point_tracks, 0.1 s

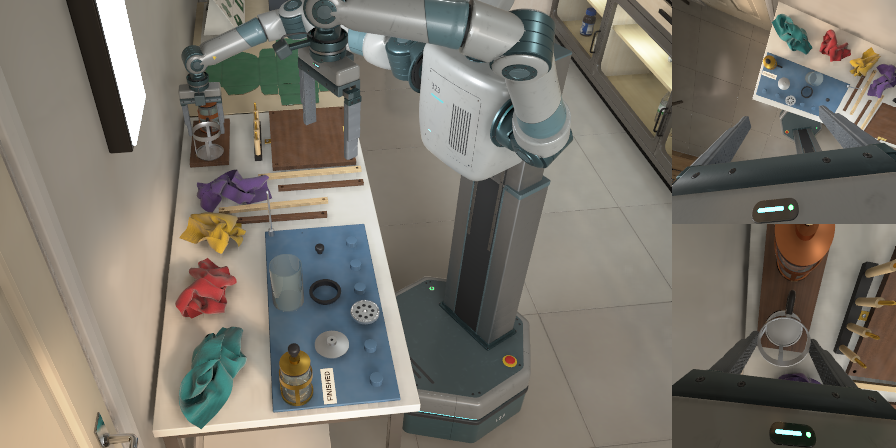R -429 -310 2253, 1 74 67, 99 -9 8, 93. L -12 -170 1282, 1 74 67, -56 -55 62, 128. Base. Camera 1377, -1 -74 -67
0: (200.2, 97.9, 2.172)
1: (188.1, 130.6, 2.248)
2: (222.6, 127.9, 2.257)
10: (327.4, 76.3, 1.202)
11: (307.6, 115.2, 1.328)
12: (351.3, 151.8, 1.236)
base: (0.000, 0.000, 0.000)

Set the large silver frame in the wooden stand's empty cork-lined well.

0: (200.1, 97.8, 2.172)
1: (189.2, 130.3, 2.249)
2: (221.3, 127.9, 2.257)
10: (327.6, 76.3, 1.202)
11: (307.7, 115.2, 1.328)
12: (351.5, 151.8, 1.236)
